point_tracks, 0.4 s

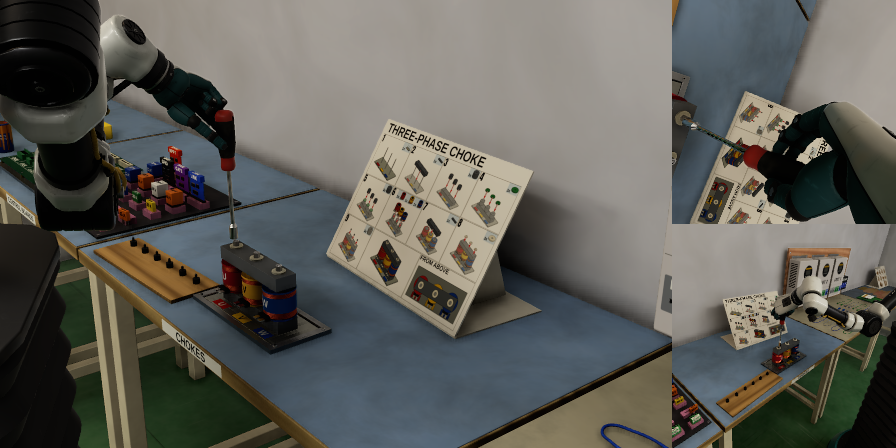R -183 -132 1424, 73 68 2, 7 -10 99, 23, tips 16 31 124, 24 70 125, 7 69 125, -10 43 56, -22 42 51. Base. Camera 663, -1 -94 -35
0: (166.2, 90.0, 1.422)
1: (218.6, 141.0, 1.402)
2: (223.9, 140.9, 1.445)
3: (0.016, 0.031, 0.124)
4: (0.024, 0.070, 0.125)
5: (0.007, 0.069, 0.125)
6: (-0.010, 0.043, 0.056)
7: (-0.022, 0.042, 0.051)
base: (0.000, 0.000, 0.000)

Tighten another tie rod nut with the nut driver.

0: (157.4, 95.7, 1.395)
1: (220.1, 141.5, 1.408)
2: (218.4, 141.8, 1.436)
3: (0.017, 0.055, 0.115)
4: (0.022, 0.061, 0.122)
5: (0.006, 0.054, 0.119)
7: (-0.021, 0.041, 0.052)
